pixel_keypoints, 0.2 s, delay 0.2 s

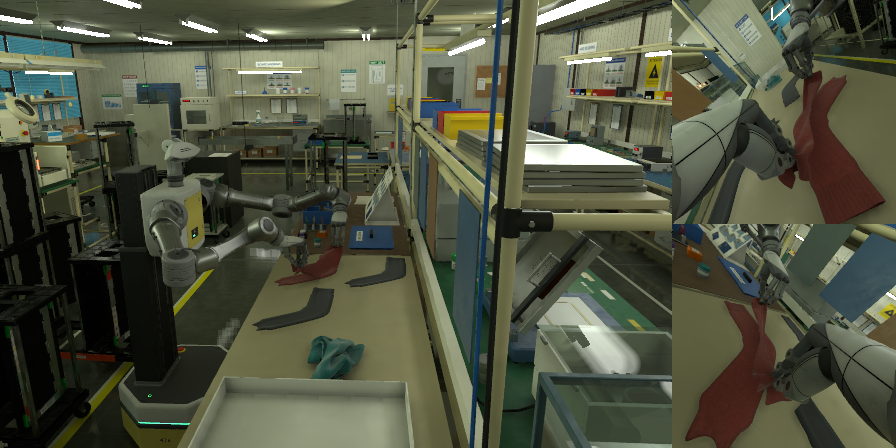R -144 154 1970, 22 89 39, 82 -39 42, 0, tips 17 40 133, 26 51 135, 7 51 135, -11 51 132. L 0 89 2197, 0 100 3, 3 -3 100, 0, tips 17 -39 134, 25 -50 134, 8 -50 134, -11 -51 132. Base. Camera 1560, -1 -96 -27

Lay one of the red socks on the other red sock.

R452529514454572511459568511t503531486i494482491m498490494r500501500 L494500507494540512494541512t504468486i495516492m498508496r500499500 B500500500
